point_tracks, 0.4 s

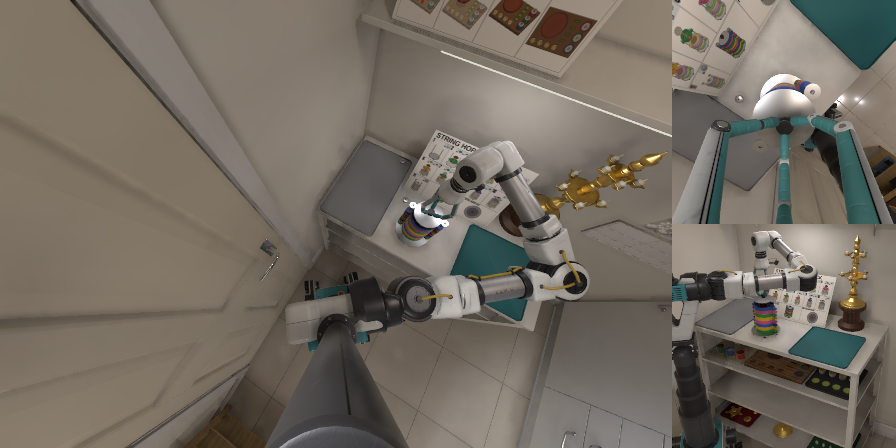R 360 -48 842, 0 33 95, -38 87 -30, 20, tips 0 -15 198, 14 9 199, -15 9 199. Base. Camera 1014, -1 -33 -94
0: (445.6, 196.2, 0.729)
1: (432.1, 205.7, 0.848)
2: (429.5, 214.7, 0.836)
3: (0.000, -0.015, 0.198)
4: (0.014, 0.009, 0.199)
5: (-0.015, 0.009, 0.199)
base: (0.000, 0.000, 0.000)

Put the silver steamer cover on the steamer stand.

0: (445.5, 196.2, 0.730)
1: (432.0, 206.3, 0.849)
2: (429.6, 214.5, 0.838)
3: (0.000, 0.007, 0.190)
4: (-0.016, -0.007, 0.185)
5: (0.016, -0.008, 0.184)
